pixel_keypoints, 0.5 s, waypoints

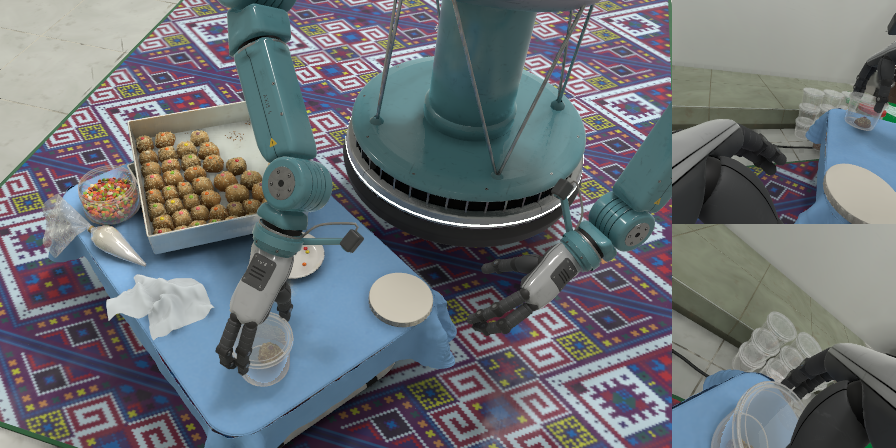R -99 155 925, -2 71 71, -56 58 -59, 83, tips 15 -2 124, 21 96 126, 4 96 125. L 222 104 1027, -76 25 60, 31 -68 67, 90, tips 15 6 124, 21 -100 125, 4 -99 125. Camera 851, 2 -70 -72

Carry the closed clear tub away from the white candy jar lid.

R414590498440642493399709503t501507501i500496501m500497500 L722578500652565499640642502t500500500i500500500m500500500
